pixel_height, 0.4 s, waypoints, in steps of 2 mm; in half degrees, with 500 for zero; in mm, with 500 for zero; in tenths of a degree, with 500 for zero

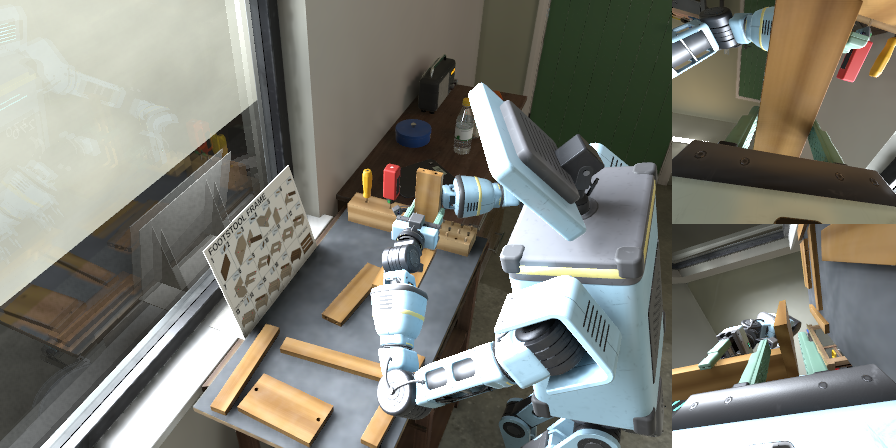R 165 1081 1283, -41 0 -91, 0 100 0, 40. L 204 950 1237, 41 0 91, -91 0 41, 64. Base. Camera 2078, -2 62 78, 100 4 0

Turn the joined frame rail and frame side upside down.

R403246498500501500500 L426209564499499501490 B500500500
